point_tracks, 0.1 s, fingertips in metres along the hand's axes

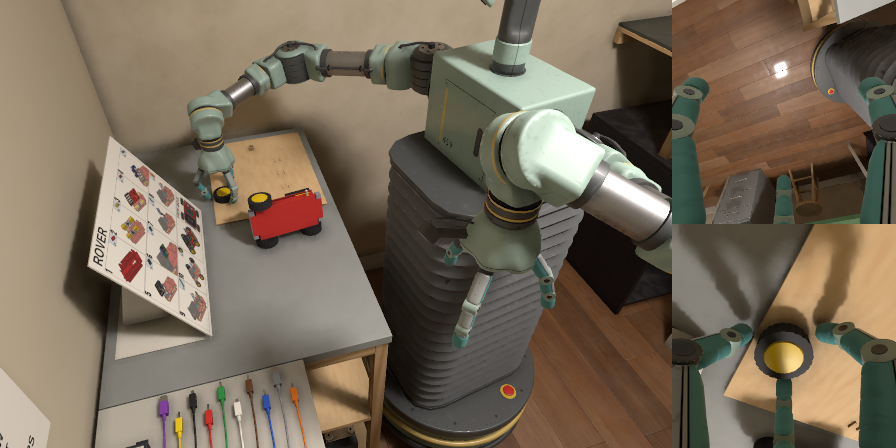R -311 -88 1308, 2 75 67, 96 -19 18, 68, tips 0 -42 146, 37 21 147, -36 21 147. L 205 99 649, 3 74 67, -41 -60 68, 142, tips 0 82 147, 71 -41 147, -71 -41 147. Base. Camera 825, -2 -74 -67
0: (213.9, 154.6, 1.228)
1: (206.1, 194.1, 1.300)
2: (238.3, 188.3, 1.316)
3 thumb: (0.000, -0.042, 0.146)
4 index: (0.037, 0.021, 0.147)
5 middle: (-0.036, 0.021, 0.147)
10: (503.1, 231.3, 0.569)
11: (450.3, 257.0, 0.704)
12: (525.3, 341.0, 0.594)
13 thumb: (0.000, 0.082, 0.147)
14 index: (0.071, -0.041, 0.147)
15 middle: (-0.071, -0.041, 0.147)
base: (0.000, 0.000, 0.000)

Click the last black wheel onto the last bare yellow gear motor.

0: (214.1, 154.7, 1.228)
1: (207.4, 193.9, 1.301)
2: (237.3, 188.6, 1.316)
3 thumb: (0.000, -0.038, 0.146)
4 index: (0.033, 0.019, 0.147)
5 middle: (-0.032, 0.019, 0.147)
10: (503.4, 231.4, 0.569)
11: (450.5, 256.9, 0.704)
12: (525.4, 341.0, 0.593)
